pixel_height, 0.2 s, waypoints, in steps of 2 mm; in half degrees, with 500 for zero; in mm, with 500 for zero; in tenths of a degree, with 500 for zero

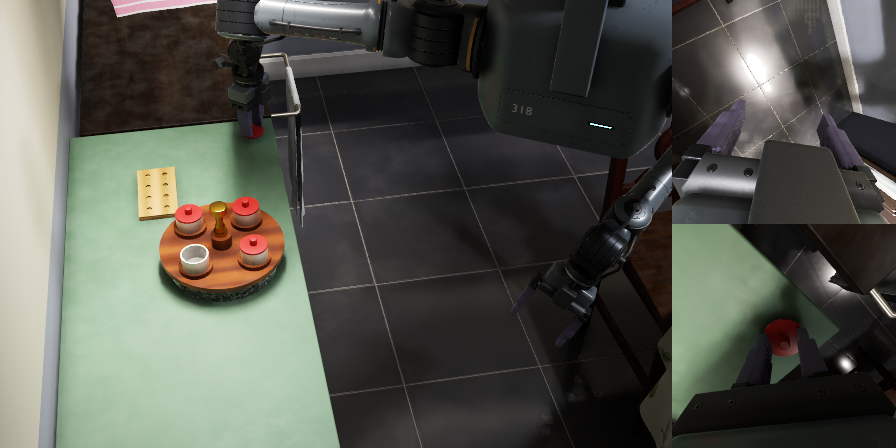R -188 1310 1752, 0 100 0, 48 0 88, 34. L 396 1404 1242, -45 89 -12, -82 -35 46, 94. Base. Camera 2193, 0 68 74, 100 0 0

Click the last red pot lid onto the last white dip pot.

R251125441500500500466 L538323394 B500500500
